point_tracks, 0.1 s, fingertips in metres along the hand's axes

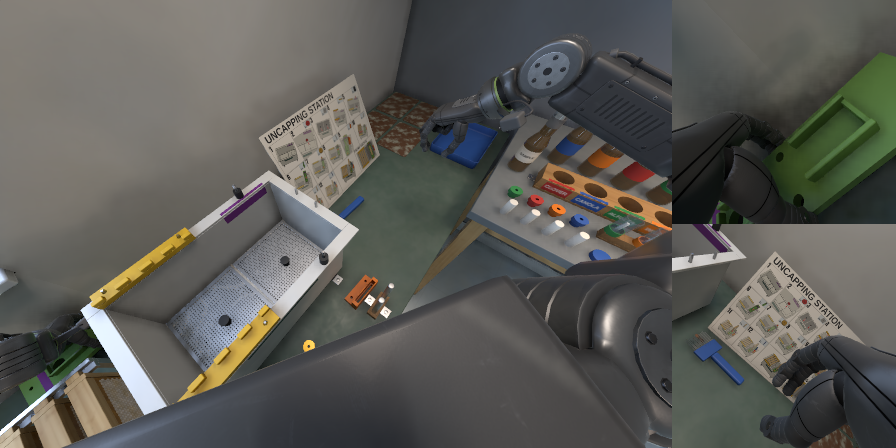R 216 -163 484, 0 54 84, -81 -49 31, 27, tips 12 19 104, 20 59 105, 5 59 105, -8 34 56, -18 33 50. L -562 254 520, 3 55 83, 81 47 -34, 67, tips 13 -2 105, 20 -81 106, 5 -81 105, -8 -35 48, -18 -35 43. Base. Head -19 57. Camera 614, 0 -54 -84
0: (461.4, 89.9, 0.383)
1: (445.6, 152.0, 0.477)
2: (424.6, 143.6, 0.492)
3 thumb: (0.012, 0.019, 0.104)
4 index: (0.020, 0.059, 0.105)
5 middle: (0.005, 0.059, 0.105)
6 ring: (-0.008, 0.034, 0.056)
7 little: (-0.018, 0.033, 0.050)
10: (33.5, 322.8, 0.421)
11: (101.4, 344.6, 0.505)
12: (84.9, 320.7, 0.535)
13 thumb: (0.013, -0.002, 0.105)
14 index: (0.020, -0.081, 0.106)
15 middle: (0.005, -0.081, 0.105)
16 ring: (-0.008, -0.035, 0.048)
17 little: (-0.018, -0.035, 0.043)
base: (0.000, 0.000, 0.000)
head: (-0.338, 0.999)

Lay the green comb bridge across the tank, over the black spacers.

0: (461.7, 90.0, 0.383)
1: (445.7, 152.1, 0.477)
2: (424.8, 143.6, 0.492)
3 thumb: (0.013, 0.019, 0.104)
4 index: (0.020, 0.058, 0.105)
7 little: (-0.018, 0.033, 0.049)
10: (18.1, 327.0, 0.393)
11: (90.5, 347.7, 0.479)
12: (76.4, 326.4, 0.504)
13 thumb: (0.014, -0.024, 0.104)
14 index: (0.020, -0.072, 0.107)
15 middle: (0.005, -0.069, 0.105)
head: (-0.336, 0.999)
